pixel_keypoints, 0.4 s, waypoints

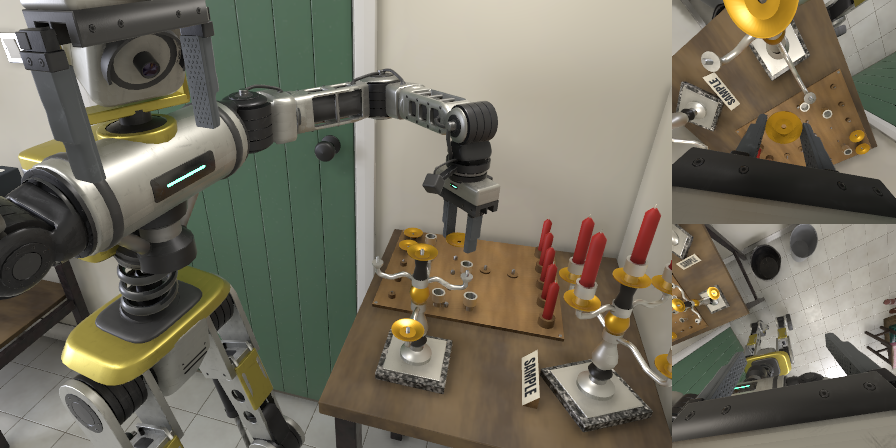R -139 -68 363, 3 87 50, -45 46 -77, 110. L 218 24 838, 3 87 50, -45 -43 78, 47. Base. Camera 648, -3 -87 -50

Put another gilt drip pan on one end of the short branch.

R276119500 L639429400619519407644544406 B500500500
